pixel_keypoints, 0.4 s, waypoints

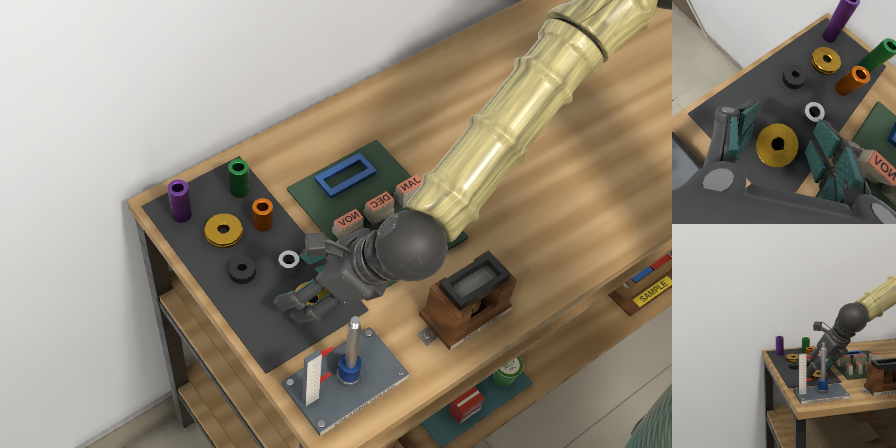R -42 85 1360, -58 25 78, 41 -73 55, 73. Camera 1197, 4 -58 -82

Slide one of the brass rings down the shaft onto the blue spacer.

R520566505455632504483556504
